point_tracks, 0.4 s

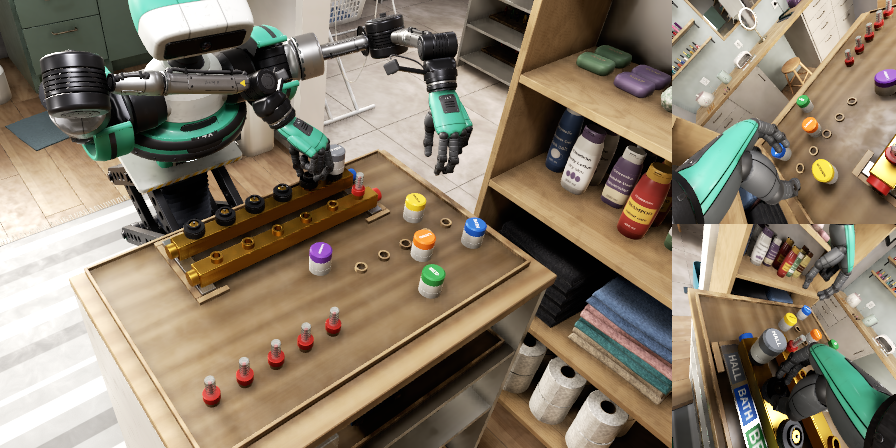R -55 -109 1257, -5 75 66, 98 18 -12, 23, tips 15 26 125, 23 65 126, 7 63 125, -10 41 65, -22 39 59. L 202 -131 1204, -7 75 66, -30 -64 70, 47, tips 15 -16 124, 24 -78 125, 6 -78 125, -10 -40 66, -21 -39 59. Base. Camera 1707, 6 -75 -66
0: (310.7, 122.7, 1.179)
1: (299.4, 169.8, 1.260)
2: (318.9, 173.2, 1.255)
3: (0.015, 0.026, 0.125)
4: (0.023, 0.065, 0.126)
5: (0.007, 0.063, 0.125)
6: (-0.010, 0.041, 0.065)
7: (-0.022, 0.039, 0.059)
10: (445.4, 106.7, 1.126)
11: (427.3, 149.4, 1.228)
12: (441.3, 168.2, 1.181)
13: (0.015, -0.016, 0.124)
14: (0.024, -0.078, 0.125)
15: (0.006, -0.078, 0.125)
16: (-0.010, -0.040, 0.066)
17: (-0.021, -0.039, 0.059)
base: (0.000, 0.000, 0.000)

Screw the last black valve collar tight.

0: (310.6, 123.8, 1.182)
1: (299.5, 170.7, 1.264)
2: (318.3, 173.9, 1.259)
3: (0.015, 0.031, 0.124)
4: (0.023, 0.065, 0.125)
5: (0.007, 0.070, 0.127)
7: (-0.021, 0.039, 0.059)
10: (446.0, 107.1, 1.126)
11: (427.7, 149.8, 1.228)
12: (441.7, 168.6, 1.181)
13: (0.016, -0.015, 0.124)
14: (0.024, -0.079, 0.125)
17: (-0.021, -0.039, 0.060)
